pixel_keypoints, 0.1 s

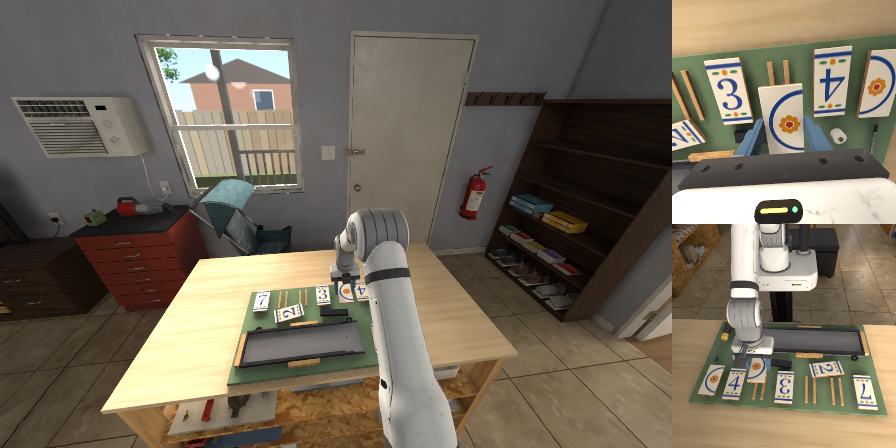R 35 267 903, 0 87 49, 99 -6 10, 54. Camera 749, 0 -88 -48

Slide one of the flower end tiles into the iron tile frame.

R513580427504615436520613435
